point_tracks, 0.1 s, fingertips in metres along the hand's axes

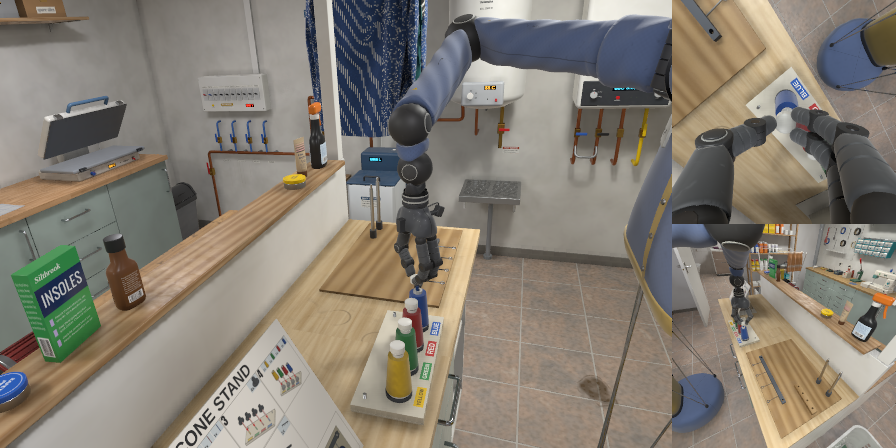R 194 118 1126, 8 92 40, 49 31 -81, 17, tips 0 -21 176, 15 18 178, -15 19 178. Base. Camera 1600, -7 -92 -39
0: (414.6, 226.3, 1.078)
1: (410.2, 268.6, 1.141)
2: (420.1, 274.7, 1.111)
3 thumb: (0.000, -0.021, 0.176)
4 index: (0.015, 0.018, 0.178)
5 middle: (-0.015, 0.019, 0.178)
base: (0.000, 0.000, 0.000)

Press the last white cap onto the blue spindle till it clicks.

0: (414.7, 227.0, 1.078)
1: (412.3, 270.4, 1.135)
2: (418.2, 274.1, 1.116)
3 thumb: (0.000, -0.009, 0.171)
4 index: (0.015, 0.010, 0.175)
5 middle: (-0.015, 0.010, 0.175)
